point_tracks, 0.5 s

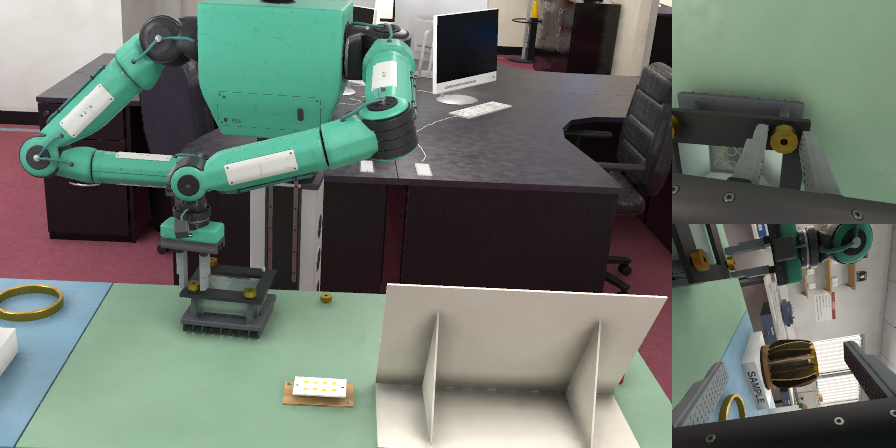R -346 -46 1845, -13 35 -93, 4 -93 -36, 110. L -272 111 1652, -4 93 35, -97 -11 20, 31. Base. Camera 805, 4 -93 -35
0: (189.4, 184.5, 1.956)
1: (174.1, 229.9, 1.868)
2: (172.7, 172.6, 1.822)
10: (191.4, 222.6, 1.609)
11: (180.4, 279.5, 1.657)
12: (205.3, 282.8, 1.647)
base: (0.000, 0.000, 0.000)

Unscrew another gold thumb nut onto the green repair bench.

0: (189.5, 184.4, 1.956)
1: (174.2, 229.9, 1.868)
2: (172.8, 172.6, 1.822)
10: (191.3, 222.4, 1.609)
11: (189.6, 279.4, 1.658)
12: (196.1, 282.6, 1.645)
